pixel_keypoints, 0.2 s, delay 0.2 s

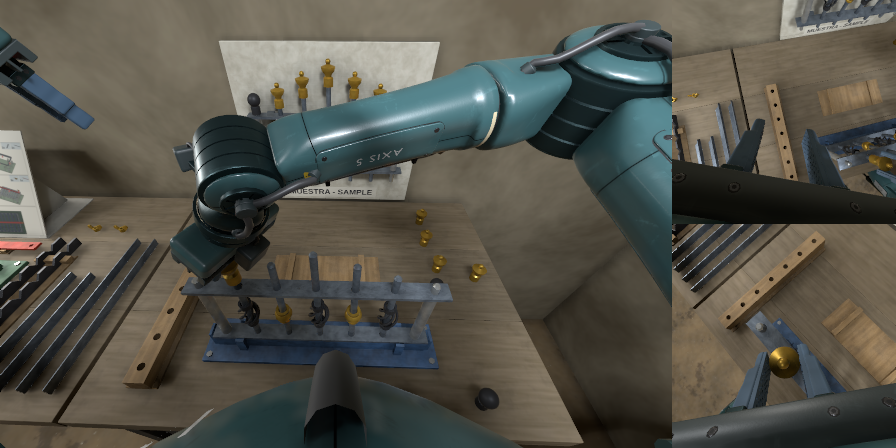R -158 54 372, -39 48 79, 52 -59 61, 32. L -376 -154 368, 18 39 90, 89 31 -32, 44. Base. Head 0 43. Camera 564, 0 -73 -69

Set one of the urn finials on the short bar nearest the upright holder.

R395495500371578491405535508 L120197500 B500500500
